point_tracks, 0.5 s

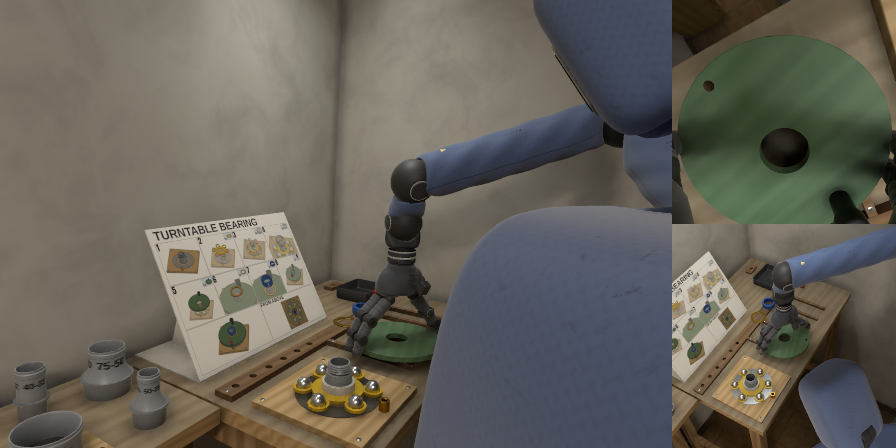R 132 257 979, -4 99 14, -88 4 -47, 152, tips 0 -109 165, 15 108 166, -15 108 166. Base. Camera 417, 4 -99 -15
0: (398.7, 287.3, 0.961)
1: (426.5, 334.5, 1.019)
2: (361.9, 347.0, 0.938)
3: (0.000, -0.109, 0.165)
4: (0.015, 0.108, 0.166)
5: (-0.015, 0.108, 0.166)
base: (0.000, 0.000, 0.000)

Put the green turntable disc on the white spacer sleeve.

0: (389.6, 261.4, 0.904)
1: (421.1, 314.1, 0.956)
2: (348.3, 322.9, 0.887)
3: (0.000, -0.086, 0.176)
4: (0.015, 0.091, 0.174)
5: (-0.015, 0.091, 0.175)
